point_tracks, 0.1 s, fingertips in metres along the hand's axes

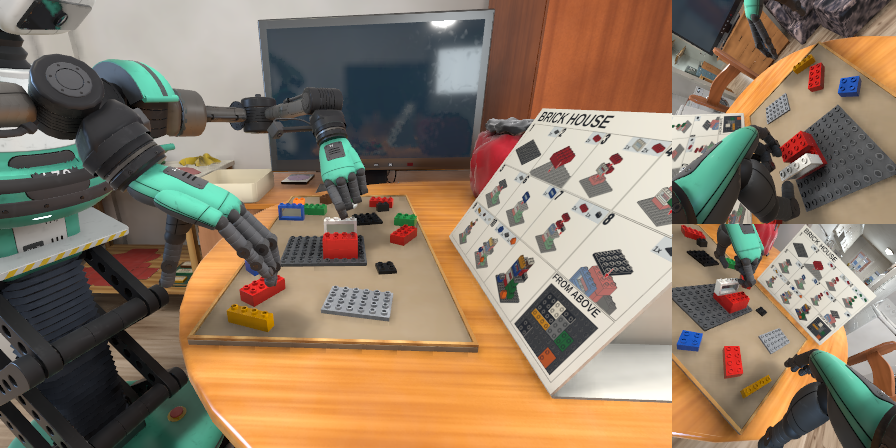R -138 58 398, 2 94 35, 99 -8 15, 96, tips 15 -12 123, 21 106 124, 4 107 126, -13 107 122, -28 104 102. L 14 -20 647, 24 86 46, -8 -45 89, 22, tips 16 -21 107, 16 -73 108, 7 -44 74, -10 -41 66, -22 -40 59. Base. Camera 287, -3 -94 -34
0: (202.4, 171.8, 0.356)
1: (166.8, 276.9, 0.389)
2: (268.1, 266.9, 0.407)
3 thumb: (0.015, -0.012, 0.123)
4 index: (0.021, 0.106, 0.124)
5 middle: (0.004, 0.107, 0.126)
6 ring: (-0.013, 0.107, 0.122)
7 little: (-0.028, 0.104, 0.102)
10: (326.7, 153.4, 0.592)
11: (341.4, 208.0, 0.665)
12: (343.6, 217.3, 0.628)
13 thumb: (0.016, -0.021, 0.107)
14 index: (0.016, -0.073, 0.108)
15 middle: (0.007, -0.044, 0.074)
16 ring: (-0.010, -0.041, 0.066)
17 little: (-0.022, -0.040, 0.059)
base: (0.000, 0.000, 0.000)

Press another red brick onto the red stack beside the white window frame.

0: (202.5, 171.8, 0.356)
1: (166.9, 276.8, 0.389)
2: (268.2, 266.9, 0.407)
10: (336.7, 152.6, 0.593)
11: (345.1, 207.7, 0.668)
12: (352.8, 215.9, 0.632)
13 thumb: (0.016, -0.022, 0.107)
15 middle: (0.007, -0.044, 0.073)
17 little: (-0.021, -0.040, 0.059)
base: (0.000, 0.000, -0.001)
